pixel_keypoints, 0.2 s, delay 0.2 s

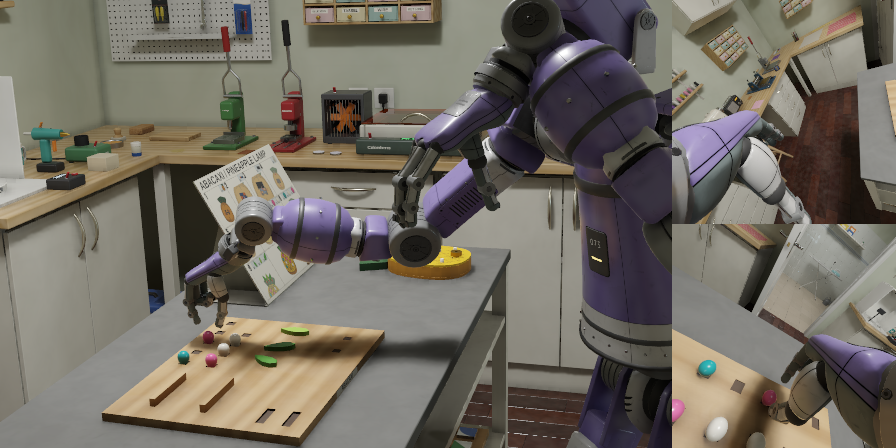R -240 178 1877, 4 96 26, -90 -8 42, 19, tips 15 23 125, 15 71 125, 6 43 74, -10 40 66. L 129 -19 1160, 4 97 26, 93 -13 35, 96, tips 15 12 123, 21 -106 124, 4 -106 125, -13 -107 122. Base. Camera 1569, -4 -96 -26

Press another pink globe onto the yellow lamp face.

R367569501382662501362657502i500500500m500500500r500500500 L609320500 B500500500
